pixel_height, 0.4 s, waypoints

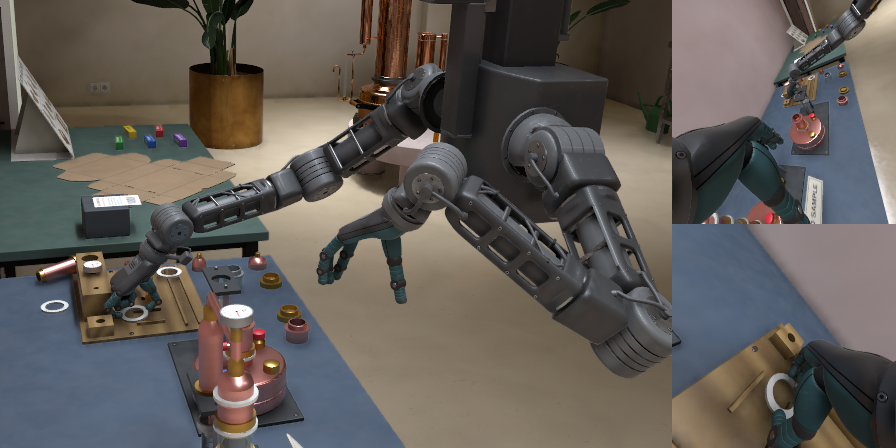R -396 846 1659, 1 98 21, -86 12 -50, 32, tips 16 14 108, 16 79 108, 6 43 74, -10 40 66. L 71 519 1149, 0 100 0, 82 0 -58, 96, tips 15 12 123, 21 -106 124, 4 -106 125, -13 -107 122. Base. Camera 851, 2 35 94, 100 -5 0

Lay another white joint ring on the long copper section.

R133312010500500499485t500505500i501495500m500500496r500500497 L365283332
